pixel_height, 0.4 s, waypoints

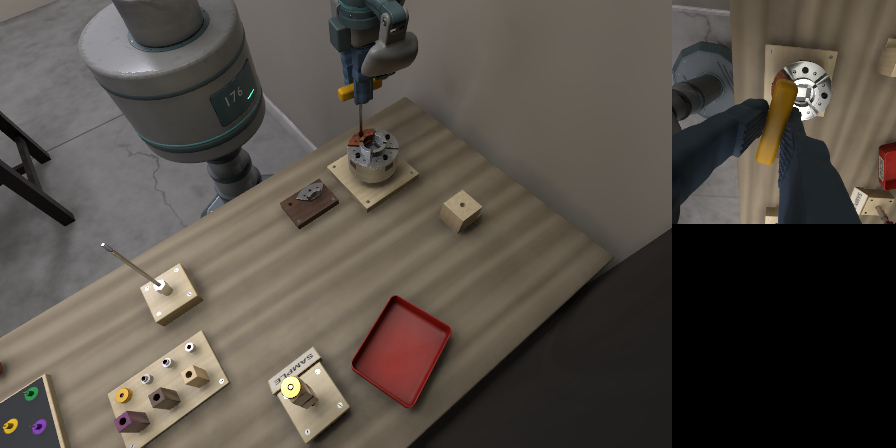R 15 423 506, 0 100 -1, 42 -1 -91, 16. Base. Camera 621, -6 86 50, 100 7 0

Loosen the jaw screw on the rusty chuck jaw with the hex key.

R364090198500401500484 B500500500
